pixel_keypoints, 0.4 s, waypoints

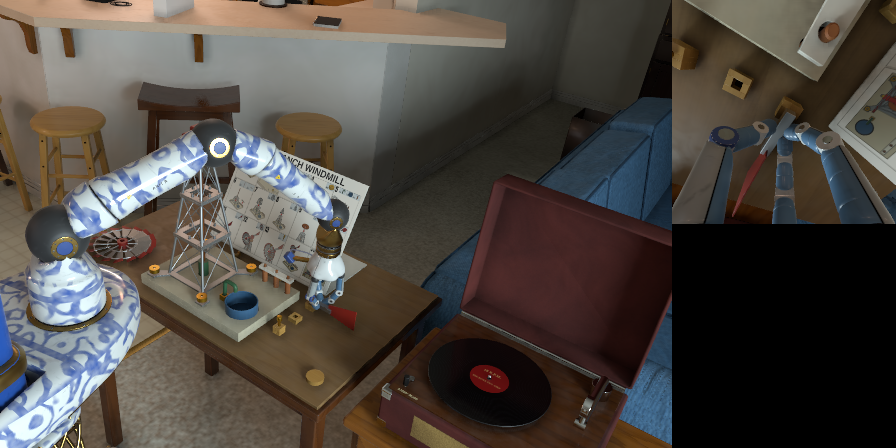R -36 190 1585, -12 84 54, 60 -37 71, 6, tips 0 -18 146, 5 5 146, -6 5 146. Base. Camera 1009, 8 -86 -51

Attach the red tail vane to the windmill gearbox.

R490526484482588486486583483t500513494i486490490m513490490 B500500500
